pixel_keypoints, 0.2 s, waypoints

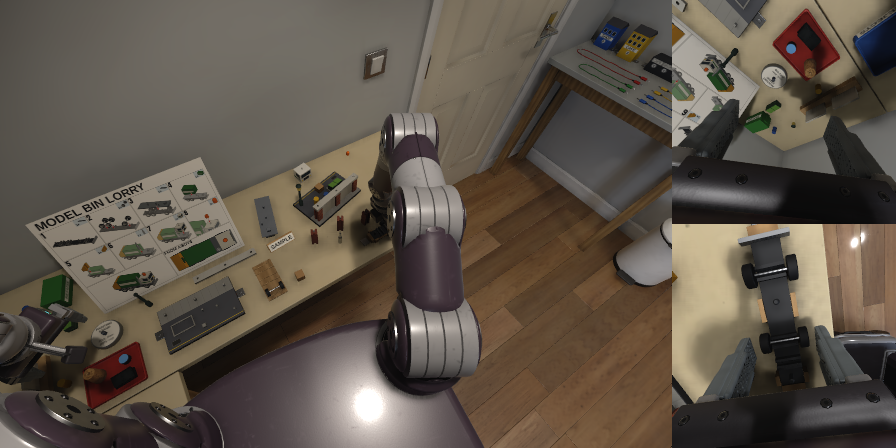R 164 -1 1011, 18 45 87, 52 71 -48, 66. L -520 222 590, -28 37 89, -38 80 -45, 94. Base. Camera 887, 0 -55 -84

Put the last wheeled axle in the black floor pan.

R550454448543470454560500454 L182673499196723500244634500
